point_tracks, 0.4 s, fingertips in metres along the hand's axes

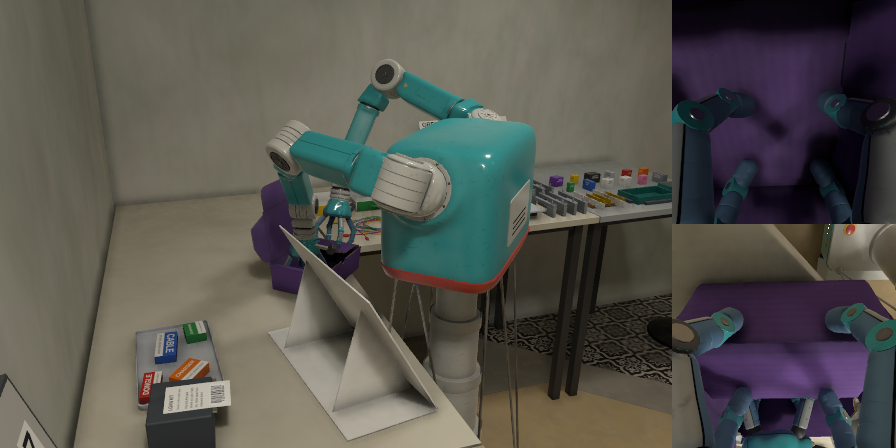R -9 53 1745, -15 99 5, 29 9 -95, 82, tips 0 -46 123, 46 0 123, 0 49 123, -46 0 122. L -85 152 1656, 1 94 35, 25 33 -91, 66, tips 0 40 123, 36 0 123, 0 -40 123, -40 0 123. Base. Camera 1538, -1 -94 -34
0: (338.0, 200.4, 1.739)
1: (327.1, 238.9, 1.794)
2: (337.1, 243.1, 1.697)
3 thumb: (0.000, -0.046, 0.123)
4 index: (0.046, 0.000, 0.123)
5 middle: (0.000, 0.049, 0.123)
6 ring: (-0.046, 0.000, 0.122)
10: (303.5, 237.5, 1.614)
11: (307.8, 284.2, 1.617)
12: (301.5, 271.3, 1.695)
13 thumb: (0.000, 0.040, 0.123)
14 index: (0.036, 0.000, 0.123)
15 middle: (0.000, -0.040, 0.123)
16 ring: (-0.040, 0.000, 0.123)
base: (0.000, 0.000, 0.000)

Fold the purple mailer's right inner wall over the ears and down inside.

0: (337.2, 201.4, 1.740)
1: (326.8, 239.7, 1.795)
2: (336.5, 244.2, 1.701)
4 index: (0.047, 0.000, 0.123)
5 middle: (0.000, 0.046, 0.123)
6 ring: (-0.047, 0.000, 0.124)
10: (303.7, 242.1, 1.616)
11: (308.4, 288.8, 1.617)
12: (302.2, 275.7, 1.696)
13 thumb: (0.000, 0.041, 0.124)
14 index: (0.035, 0.000, 0.123)
16 ring: (-0.031, 0.000, 0.124)
